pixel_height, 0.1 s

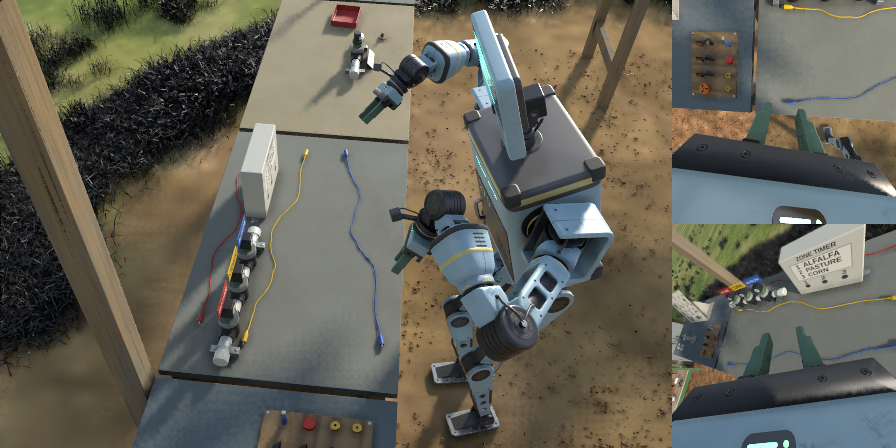R 107 1218 1610, -70 57 -42, -23 38 90, 34. L 168 1196 1005, -43 90 -6, 25 18 95, 34. Base. Camera 1540, 1 73 69, 100 -1 0

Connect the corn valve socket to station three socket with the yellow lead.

R357127295507505494500 L395279318495483502500
